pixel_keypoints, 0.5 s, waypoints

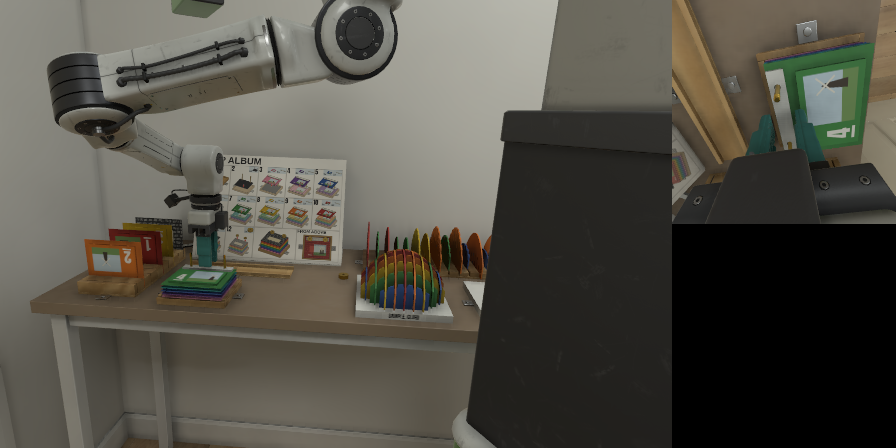R -298 81 957, -4 97 25, -7 25 -97, 26. Base. Camera 372, 4 -97 -25

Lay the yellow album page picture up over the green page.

R369449489375522490367530490
